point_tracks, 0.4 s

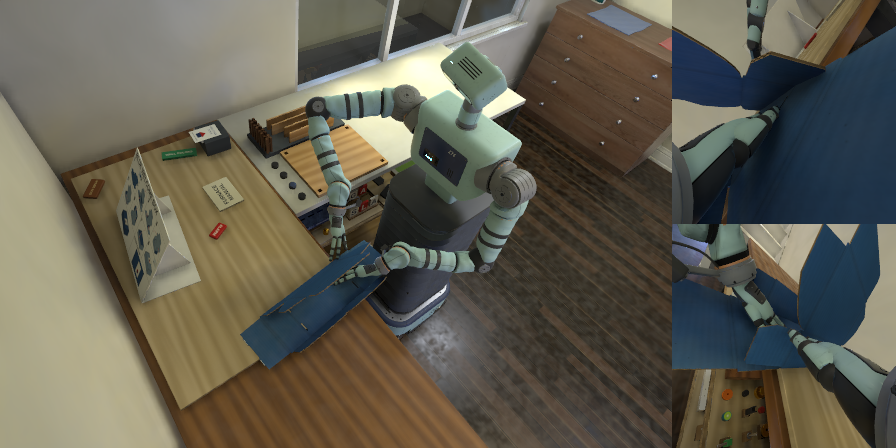R 0 71 1470, -9 67 74, -8 73 -67, 26, tips 47 87 63, 22 117 85, -1 135 78. L 66 215 1458, -38 69 62, 87 4 49, 27, tips 46 -87 63, 22 -122 80, 2 -130 84. Base. Camera 2050, 9 -61 -79
0: (338.3, 220.3, 1.381)
1: (335.5, 237.7, 1.485)
2: (334.5, 247.3, 1.454)
3: (0.047, 0.087, 0.063)
4: (0.022, 0.117, 0.085)
5: (-0.001, 0.135, 0.078)
10: (367.4, 261.6, 1.383)
11: (358.6, 282.2, 1.469)
12: (347.7, 282.6, 1.447)
13: (0.046, -0.087, 0.063)
14: (0.022, -0.122, 0.080)
15: (0.002, -0.130, 0.084)
base: (0.000, 0.000, 0.000)

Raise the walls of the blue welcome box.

0: (333.1, 213.8, 1.408)
1: (329.0, 233.7, 1.505)
2: (328.2, 242.6, 1.470)
3: (0.047, 0.088, 0.063)
4: (0.025, 0.127, 0.073)
5: (0.003, 0.129, 0.085)
10: (366.6, 263.1, 1.391)
11: (357.6, 283.5, 1.475)
12: (350.0, 283.9, 1.461)
13: (0.050, -0.086, 0.063)
14: (0.027, -0.109, 0.092)
15: (0.008, -0.114, 0.099)
